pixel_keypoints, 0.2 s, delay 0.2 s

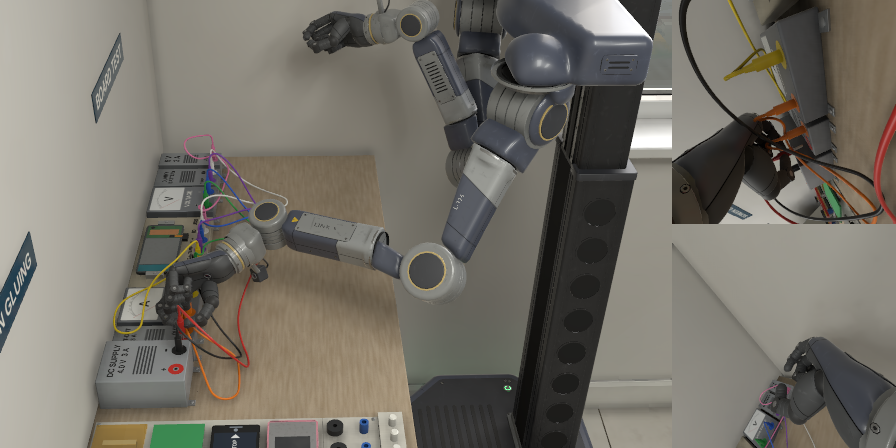R -63 -356 1755, -88 47 4, -24 -53 81, 10, tips 18 29 107, 18 65 108, 7 43 74, -10 40 66, -21 39 59. L -253 168 1430, -15 81 -57, 99 8 -15, 0, tips 18 -36 106, 18 -57 108, 7 -45 63, -10 -43 56, -22 -42 51. Base. Camera 999, 1 -84 -55

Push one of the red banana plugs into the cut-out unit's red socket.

R521188500t500500500i500500500m500500500l500500499 L362568506352660505337658506t501488493i502512493m500500500r500501500l500500500 B500500500
